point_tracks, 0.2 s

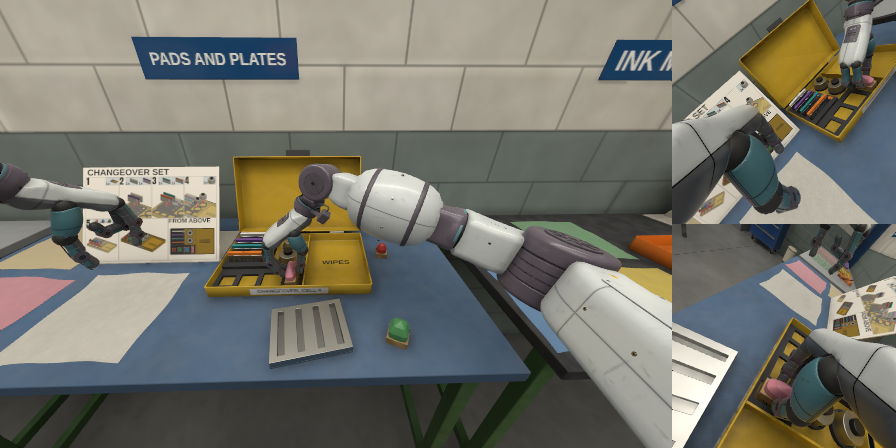R -124 119 607, 10 86 50, -99 12 0, 21, tips 22 36 153, 30 77 154, 6 76 154. L -469 52 479, 0 87 49, -35 46 -82, 39, tips 21 -17 153, 21 -99 155, 8 -54 93. Base. Camera 1301, 0 -88 -48
0: (278.8, 229.6, 0.547)
1: (296.4, 266.5, 0.607)
2: (281.3, 268.3, 0.607)
3: (0.022, 0.036, 0.153)
4: (0.030, 0.077, 0.154)
5: (0.006, 0.076, 0.154)
10: (82.5, 194.6, 0.420)
11: (96.5, 255.5, 0.455)
12: (128.8, 240.1, 0.503)
13: (0.021, -0.017, 0.153)
14: (0.021, -0.099, 0.155)
15: (0.008, -0.054, 0.093)
base: (0.000, 0.000, 0.000)

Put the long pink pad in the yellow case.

0: (277.5, 230.1, 0.547)
1: (293.4, 267.0, 0.607)
2: (283.9, 268.3, 0.607)
3: (0.021, 0.046, 0.150)
4: (0.030, 0.073, 0.153)
5: (0.006, 0.072, 0.152)
10: (82.3, 194.6, 0.420)
11: (96.3, 255.6, 0.454)
12: (128.8, 240.1, 0.503)
15: (0.008, -0.055, 0.092)
